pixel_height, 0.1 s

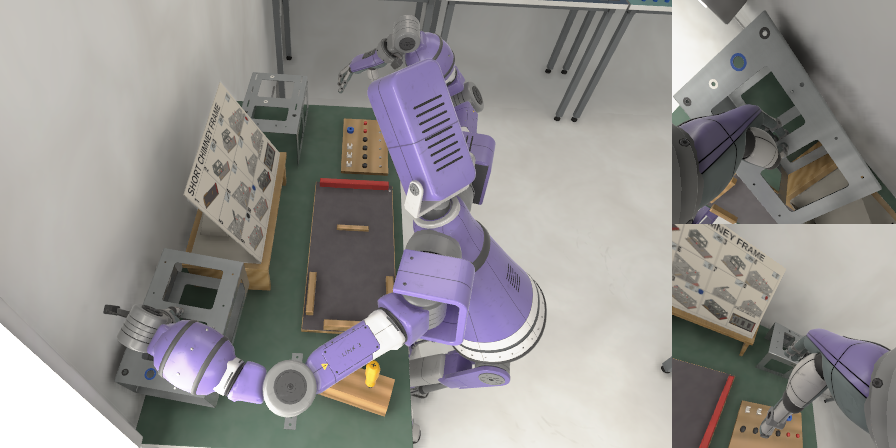R 95 865 1169, 0 100 0, -95 0 31, 96, tips 15 -12 123, 21 106 124, 4 106 125, -13 107 122. L -323 998 542, 15 39 91, 6 -92 39, 0, tips 19 -60 116, 27 -67 125, 6 -69 125, -12 -72 122. Base. Camera 1211, 2 78 62, 100 -3 0

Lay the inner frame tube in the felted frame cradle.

R360091346500500500500 L179305257498501500500t502481486i493528487m500515493r500510497 B500500500
